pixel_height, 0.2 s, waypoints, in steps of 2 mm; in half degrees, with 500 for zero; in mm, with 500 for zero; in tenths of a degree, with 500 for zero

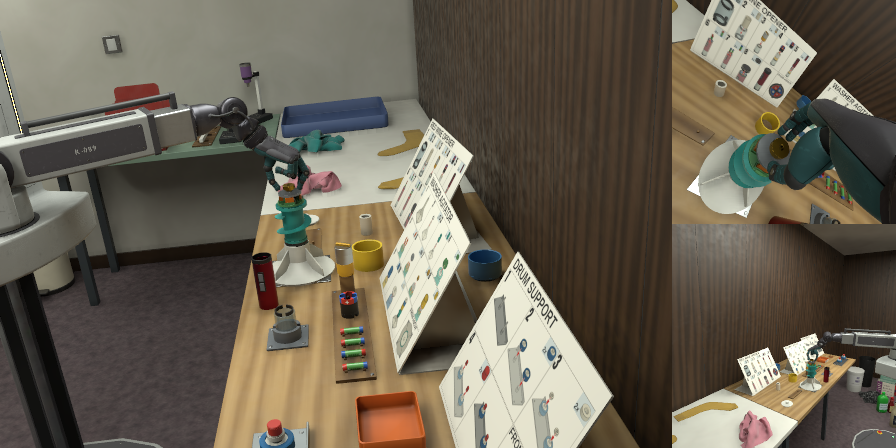R -177 552 1683, 0 100 4, 100 0 1, 41, tips 15 19 121, 24 76 122, 6 76 122, -8 29 68, -18 31 61. Base. Camera 1555, -4 37 93, 99 10 0

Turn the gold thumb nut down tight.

R288184501500499500505t500497500i500502500m500502500r500502506l500501507 B500500500
